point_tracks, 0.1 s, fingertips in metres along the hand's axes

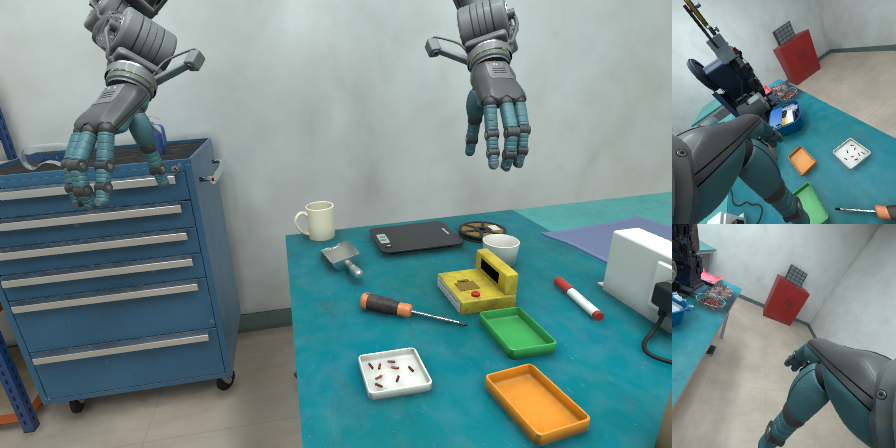R -268 -48 533, 13 96 25, -26 27 -93, 96, tips 15 -12 123, 21 106 124, 4 106 125, -13 107 122. L 225 -107 616, -1 95 32, -2 -32 95, 96, tips 15 12 123, 21 -106 124, 4 -106 125, -13 -107 122. Base. Camera 1196, -6 -93 -35
0: (107.8, 92.6, 0.503)
1: (161.2, 179.4, 0.587)
2: (96.7, 196.3, 0.479)
3 thumb: (0.015, -0.012, 0.123)
4 index: (0.021, 0.106, 0.124)
5 middle: (0.004, 0.106, 0.125)
6 ring: (-0.013, 0.107, 0.122)
10: (492.7, 69.3, 0.578)
11: (469.6, 147.9, 0.671)
12: (497.7, 159.7, 0.561)
13 thumb: (0.015, 0.012, 0.123)
14 index: (0.021, -0.106, 0.124)
15 middle: (0.004, -0.106, 0.125)
16 ring: (-0.013, -0.107, 0.122)
base: (0.000, 0.000, 0.000)

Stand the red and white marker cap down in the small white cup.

0: (108.3, 94.3, 0.504)
1: (161.5, 180.7, 0.587)
2: (97.1, 197.9, 0.480)
10: (492.6, 70.8, 0.578)
11: (469.6, 149.1, 0.671)
12: (497.6, 161.1, 0.562)
